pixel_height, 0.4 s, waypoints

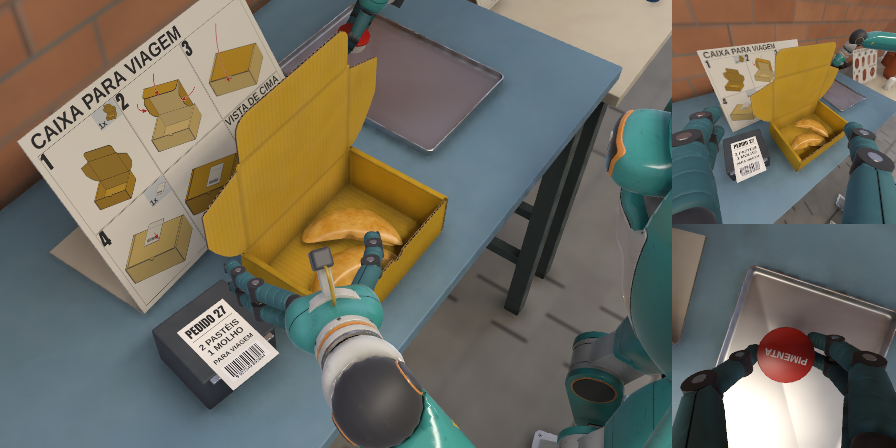R 33 938 1163, -36 93 7, 27 4 96, 47, tips 0 -32 145, 12 32 147, -12 32 147. L -29 702 509, -27 39 88, 95 -3 31, 126, tips 0 75 145, 12 -74 147, -12 -74 147. Base. Camera 1013, 0 78 62, 100 0 0

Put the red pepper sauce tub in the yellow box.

R392069111498493505485t500507499i500493499m500495499 L304260311 B500500500
